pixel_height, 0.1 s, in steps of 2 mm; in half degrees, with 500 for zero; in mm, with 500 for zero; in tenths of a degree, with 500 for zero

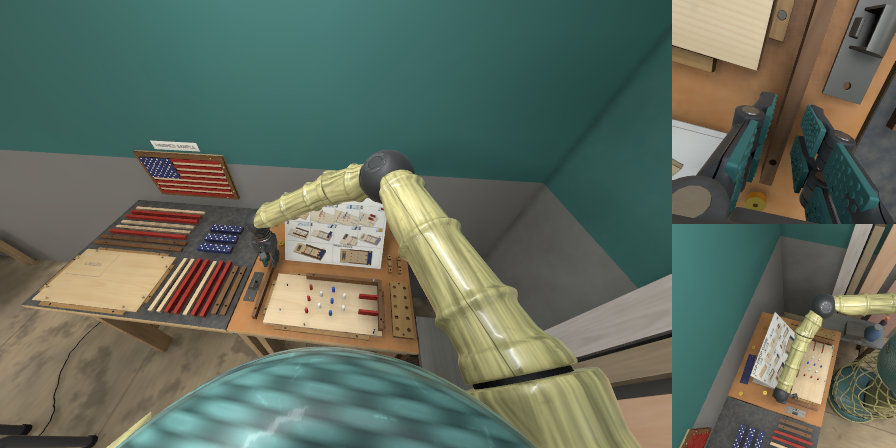R -270 776 540, 0 100 0, -99 0 11, 25. Base. Camera 1683, 0 72 69, 100 0 0

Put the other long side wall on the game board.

R270260450500500500500 B500500500
